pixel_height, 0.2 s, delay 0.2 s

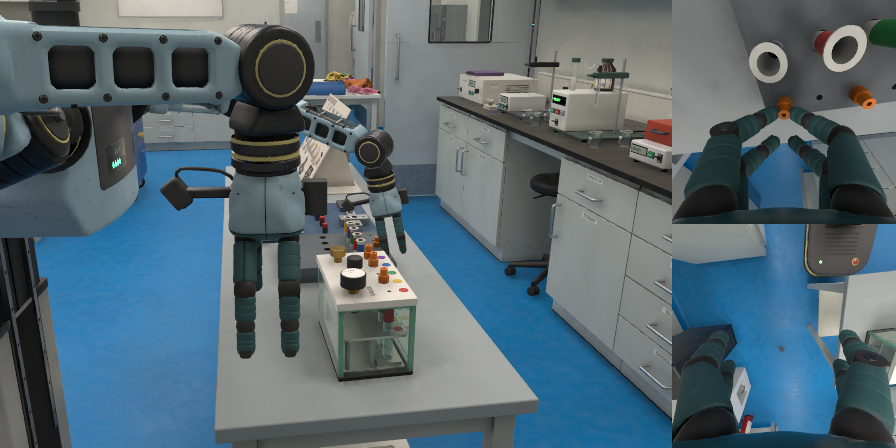R -61 261 533, 0 100 0, -6 0 100, 112, tips 19 -66 131, 19 66 131, -19 66 131, -19 -66 131. L 126 476 1265, 21 98 -1, 2 0 100, 9, tips 18 12 131, 19 -13 131, -19 -12 130, -19 12 131. Base. Camera 540, 0 32 95, 100 0 0

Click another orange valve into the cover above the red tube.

R270306279500500500500 L393229102500500500491t500495498i500506498m500505498r500494498
